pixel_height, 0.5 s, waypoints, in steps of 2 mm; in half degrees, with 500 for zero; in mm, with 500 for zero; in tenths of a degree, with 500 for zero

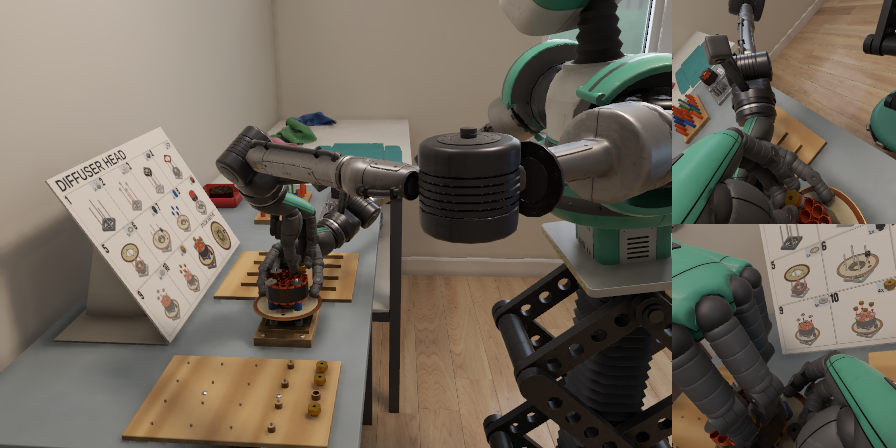R -88 418 846, -9 51 -86, -100 -2 9, 47, tips 18 4 124, 15 88 125, 6 44 74, -10 40 66, -21 39 59. L -69 367 839, 0 100 0, -41 0 -91, 6, tips 12 -37 124, 25 -60 126, 6 -55 123, -10 -43 56, -22 -42 51. Base. Camera 1296, -1 34 94, 100 2 0

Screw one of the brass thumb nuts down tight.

R287292437500499498500t499501499i497500500m500500500r500500500l501500499 L298262464500571499499t500501500i500499500m500499500r501501500l501501501 B500500500
